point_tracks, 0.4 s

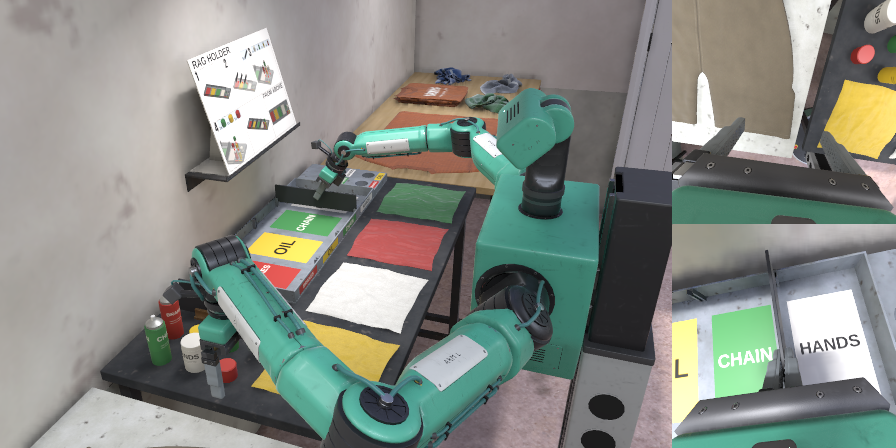R -58 -96 1994, -44 70 57, 35 -45 82, 4. L -170 242 1032, 3 88 47, 36 -45 82, 110. Base. Camera 922, -3 -88 -47
0: (333.2, 166.3, 1.926)
1: (315.8, 195.2, 1.984)
2: (318.6, 192.2, 2.004)
10: (226.8, 307.9, 0.976)
11: (253.1, 342.2, 1.085)
12: (215.2, 391.5, 0.979)
base: (0.000, 0.000, 0.000)

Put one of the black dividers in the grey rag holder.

0: (333.5, 171.0, 1.934)
1: (316.1, 199.4, 1.993)
2: (318.6, 196.7, 2.011)
10: (226.9, 308.0, 0.975)
11: (253.1, 342.3, 1.085)
12: (215.1, 391.6, 0.979)
